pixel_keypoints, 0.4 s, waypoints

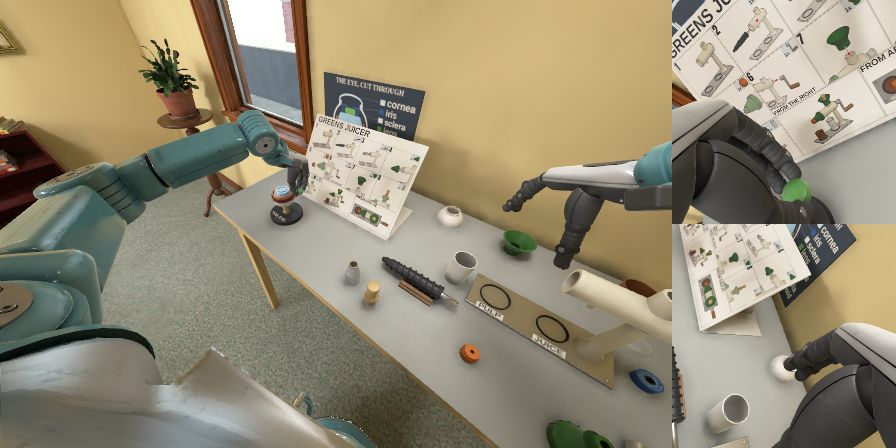R 309 9 349, 0 72 70, -3 -70 72, 96, tips 15 -12 123, 21 106 124, 4 106 125. L -107 -104 654, 0 73 69, -37 64 -68, 18, tips 15 -28 125, 21 -61 125, 4 -61 125. Base. Camera 545, 0 -72 -70

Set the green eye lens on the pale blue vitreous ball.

R758402500t500500500 L439375579444433579447428562t500495499i500504499m500500500 B500500500
